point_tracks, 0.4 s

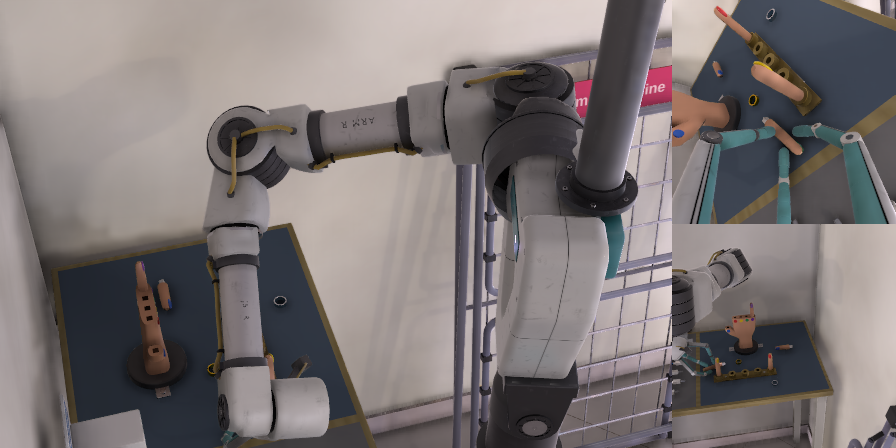R -150 297 1652, -34 19 92, 40 91 -4, 29, tips 0 -21 199, 18 10 199, -18 10 199. Base. Camera 1357, 0 -73 -68
0: (260.2, 410.8, 1.542)
1: (232.5, 398.6, 1.653)
2: (245.0, 427.4, 1.651)
3: (0.000, -0.021, 0.199)
4: (0.018, 0.010, 0.199)
5: (-0.018, 0.010, 0.199)
base: (0.000, 0.000, 0.000)

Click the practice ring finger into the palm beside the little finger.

0: (259.7, 411.9, 1.542)
1: (233.5, 402.9, 1.653)
2: (243.2, 425.3, 1.652)
3: (0.000, -0.015, 0.199)
4: (0.012, 0.007, 0.199)
5: (-0.012, 0.007, 0.199)
